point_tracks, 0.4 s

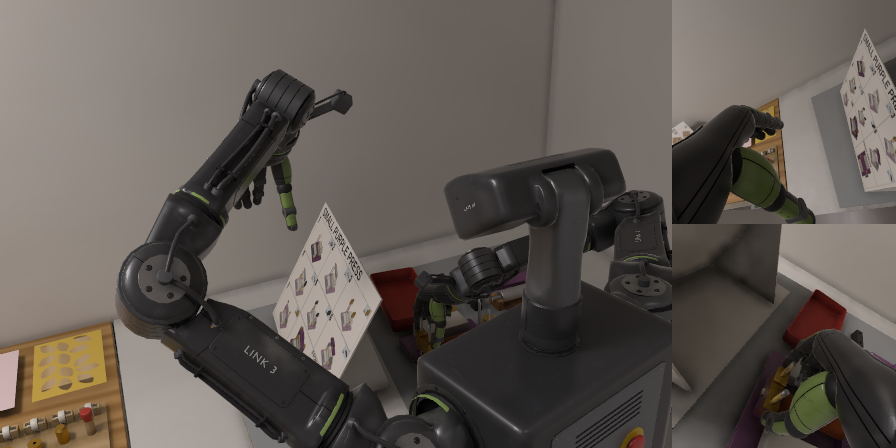R 181 219 1375, -13 92 37, -35 -39 85, 37, tips 15 11 125, 15 83 126, 7 43 74, -10 40 66, -21 40 59. L -98 -21 1051, 8 89 44, 57 33 -76, 96, tips 15 12 123, 21 -106 124, 4 -106 125, -13 -107 122, -28 -104 102. Base. Camera 912, -8 -89 -45
0: (436.3, 279.1, 1.331)
1: (432.2, 340.1, 1.351)
2: (418.8, 324.9, 1.400)
3: (0.015, 0.011, 0.125)
4: (0.015, 0.083, 0.126)
5: (0.007, 0.043, 0.074)
6: (-0.010, 0.040, 0.066)
7: (-0.021, 0.040, 0.059)
10: (261.0, 134.9, 0.998)
11: (290.4, 221.8, 1.007)
12: (252.6, 198.1, 1.095)
13: (0.015, 0.012, 0.123)
14: (0.021, -0.106, 0.124)
15: (0.004, -0.106, 0.125)
16: (-0.013, -0.107, 0.122)
17: (-0.028, -0.104, 0.102)
base: (0.000, 0.000, 0.000)

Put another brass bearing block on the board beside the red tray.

0: (436.6, 282.1, 1.333)
1: (430.0, 340.3, 1.362)
2: (421.2, 330.2, 1.394)
3: (0.016, 0.026, 0.123)
4: (0.017, 0.066, 0.124)
5: (0.007, 0.043, 0.071)
6: (-0.010, 0.040, 0.063)
7: (-0.021, 0.040, 0.056)
10: (260.9, 135.0, 0.998)
11: (290.3, 221.9, 1.007)
12: (252.5, 198.3, 1.094)
